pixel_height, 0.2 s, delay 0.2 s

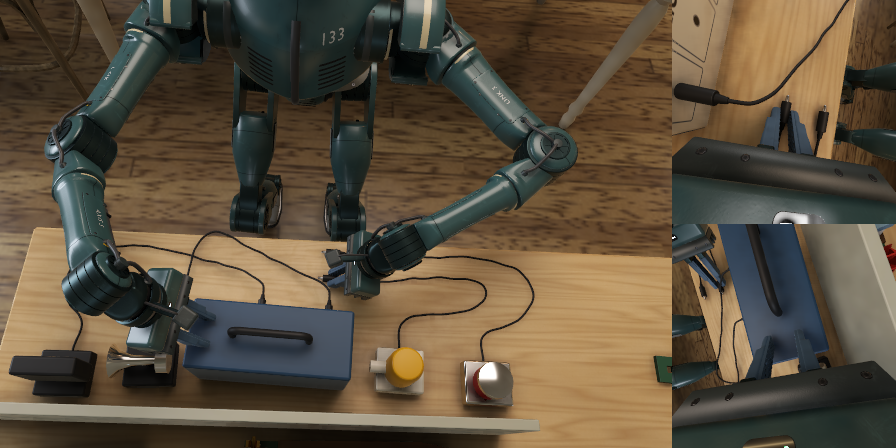R -153 804 176, 47 88 -6, -14 0 -99, 30. L 59 944 308, -46 89 3, 7 0 100, 12. Base. Camera 959, 6 91 41, 100 -6 0

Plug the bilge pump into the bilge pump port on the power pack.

R205330142501500500500 L341270067500489500488 B500500500
